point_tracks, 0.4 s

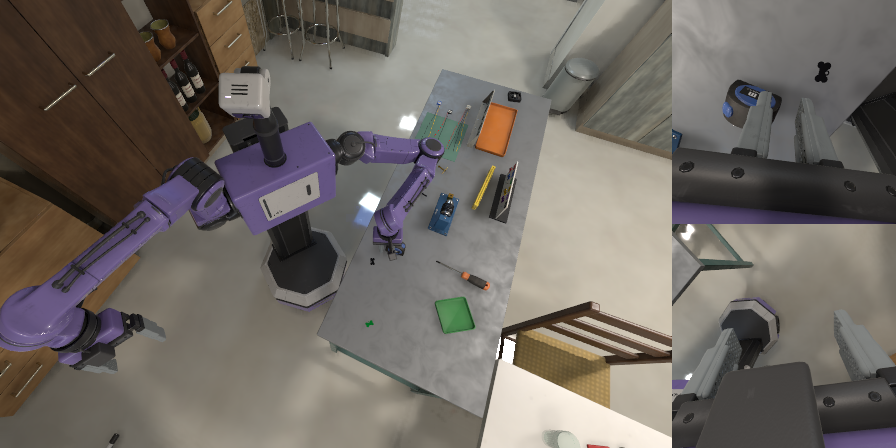R -406 254 616, 18 56 81, -82 54 -19, 94. L 182 87 1099, 11 48 87, -99 -5 15, 26. Base. Camera 1119, -1 -45 -89
0: (84.2, 332.7, 0.519)
1: (160.6, 331.5, 0.627)
2: (107.2, 366.0, 0.605)
10: (386.8, 231.9, 0.995)
11: (379.2, 246.8, 1.102)
12: (392.0, 247.5, 1.095)
base: (0.000, 0.000, 0.000)

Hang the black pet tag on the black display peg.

0: (84.2, 332.3, 0.519)
1: (160.6, 331.2, 0.627)
2: (107.3, 365.7, 0.606)
10: (376.5, 241.8, 1.029)
11: (366.9, 254.4, 1.137)
12: (379.2, 254.9, 1.135)
